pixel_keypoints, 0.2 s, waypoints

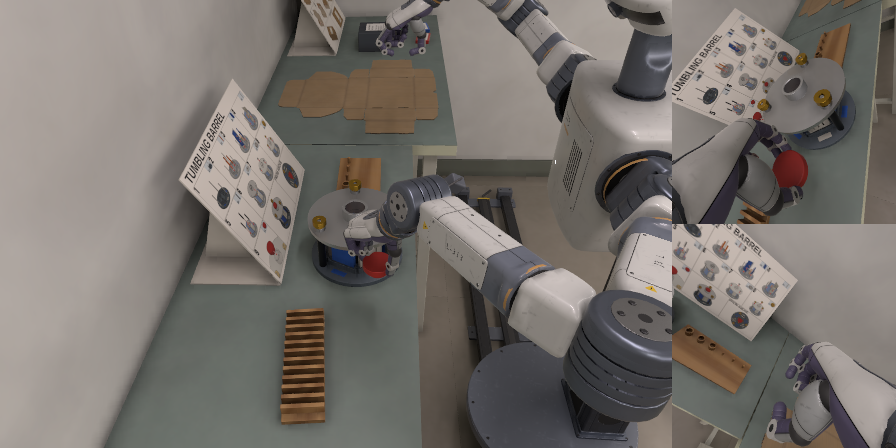R 156 -396 1237, 5 77 64, -99 -2 10, 20, tips 17 22 106, 17 71 107, 6 43 74, -10 41 65, -21 39 59. L 73 65 926, 6 77 63, 63 46 -62, 44, tips 15 -16 124, 24 -75 125, 6 -75 125, -10 -41 58, -21 -41 53. Base. Camera 771, -5 -77 -63

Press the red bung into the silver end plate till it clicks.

R566172500t500500500i500500500m500501499r500500500l501500499 L531430529541521532524501521t503458486i498521494m499523492r500499498l500499498 B500500500
